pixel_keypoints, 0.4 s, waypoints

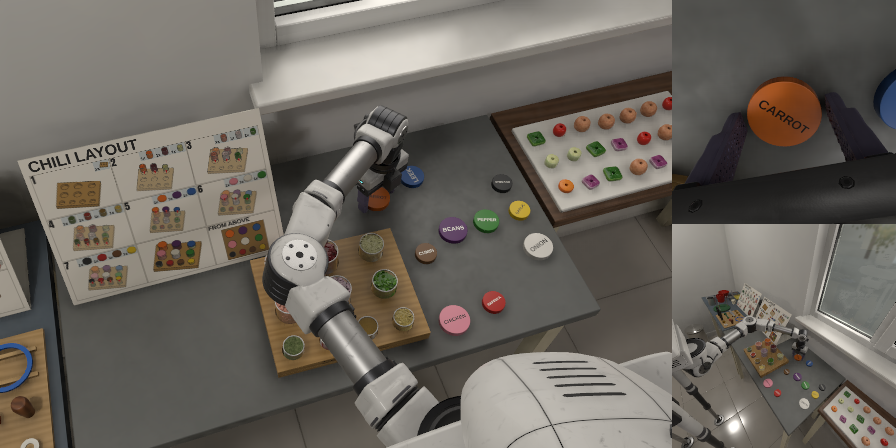R 86 -58 1408, -3 54 84, 75 -55 38, 68. Base. Camera 1165, 3 -54 -84

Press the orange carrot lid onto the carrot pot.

R544405500528470503551446497 B500500500
